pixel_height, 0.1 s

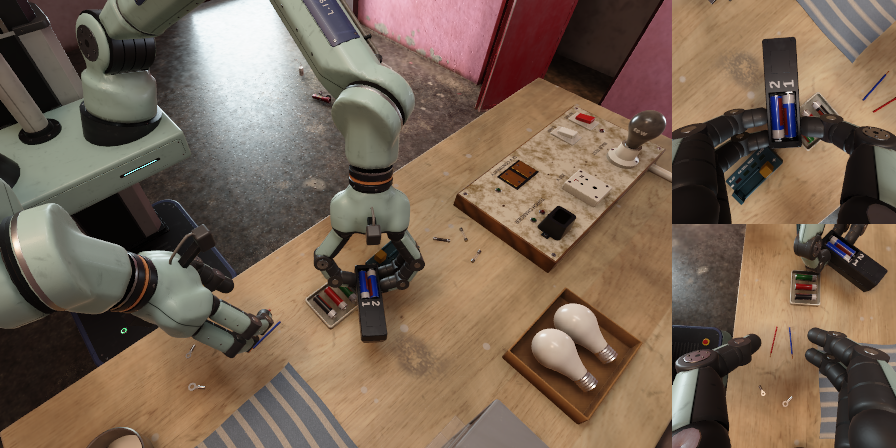R -144 515 262, 37 87 31, 65 0 -76, 60, tips 0 -42 177, 15 40 178, -15 41 178. L 48 556 318, 1 94 -35, -100 -1 -5, 31, tips 0 28 158, 15 -26 159, -15 -26 159. Camera 625, 0 78 62, 100 0 0

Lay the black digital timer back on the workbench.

R237303110500500500501t500500500i500500500m500500500 L381293067501466499486t500481491i500517493m500517493
